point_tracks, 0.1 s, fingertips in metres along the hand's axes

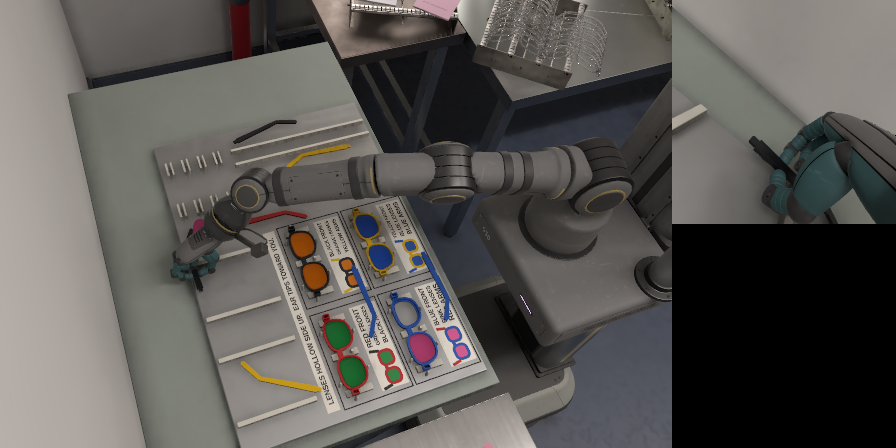R -255 95 1175, -14 64 75, -92 19 -34, 2, tips 15 27 90, 16 47 91, 5 36 61. Base. Camera 1088, 9 -52 -85
0: (191.7, 233.7, 1.084)
1: (199.2, 274.6, 1.178)
2: (187.0, 277.2, 1.171)
3 thumb: (0.015, 0.027, 0.090)
4 index: (0.016, 0.047, 0.091)
5 middle: (0.005, 0.036, 0.061)
base: (0.000, 0.000, 0.000)

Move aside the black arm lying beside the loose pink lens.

0: (189.0, 232.8, 1.076)
1: (196.3, 274.1, 1.170)
2: (185.1, 276.6, 1.163)
3 thumb: (0.015, 0.029, 0.089)
4 index: (0.016, 0.044, 0.090)
5 middle: (0.005, 0.036, 0.058)
